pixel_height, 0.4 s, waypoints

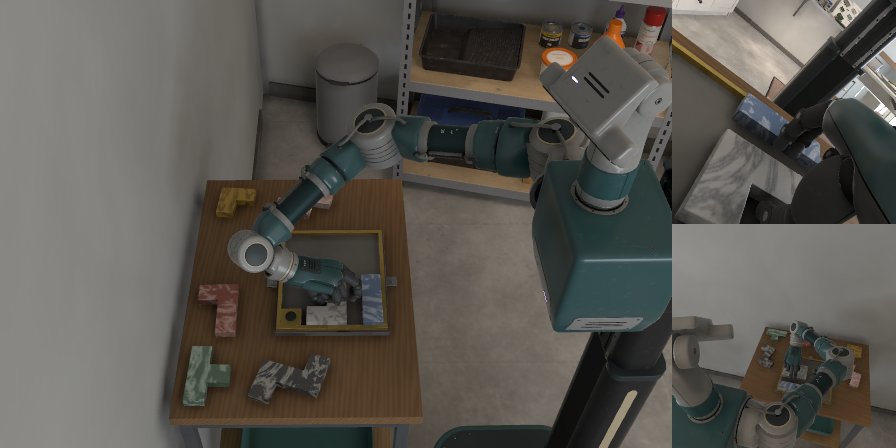R -8 1204 913, 29 96 0, 96 -29 1, 48, tips 15 15 124, 24 78 126, 7 78 125, -10 41 66, -21 39 60. Base. Camera 1241, -1 74 68, 100 1 0

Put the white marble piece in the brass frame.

R354294036501500498499t499502500i500500500r500500500l500500500 B500500500
